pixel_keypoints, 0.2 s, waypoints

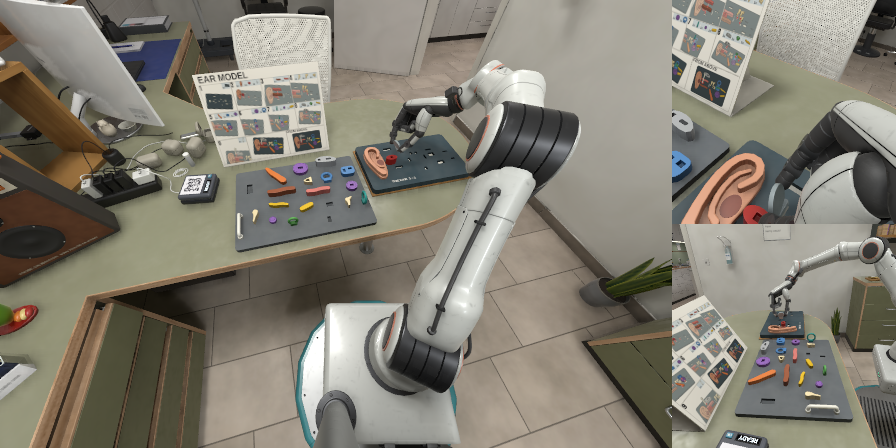R 221 -289 799, -40 67 63, -48 -73 48, 17, tips 22 39 177, 22 91 178, 10 64 92, -14 60 82, -31 58 74. Camera 602, 0 -56 -83

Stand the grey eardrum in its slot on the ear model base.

R594332523571381509568376500t501507499i501494498m500500500r500500500l501500500
